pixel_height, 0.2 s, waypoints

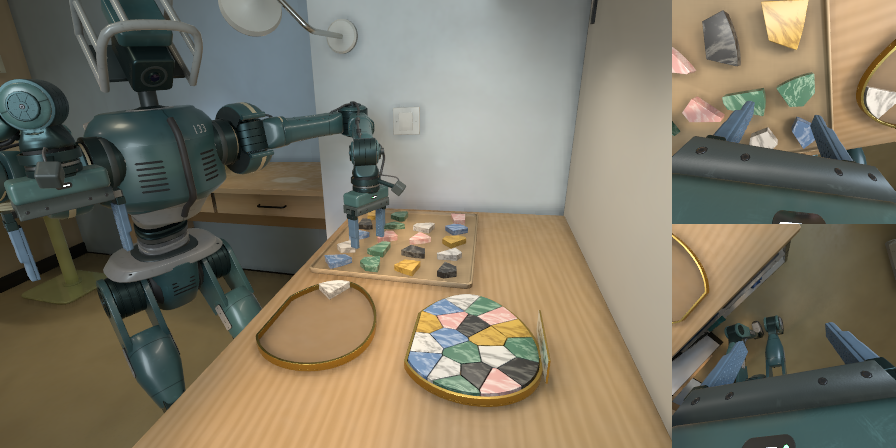R -381 215 524, 0 100 0, -71 0 -70, 110. L 51 373 905, -1 100 0, -72 -1 -69, 80. Base. Camera 444, -2 35 94, 100 7 0

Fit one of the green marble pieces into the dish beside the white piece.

R082255229500500500500 L375234060501490500500 B500500500
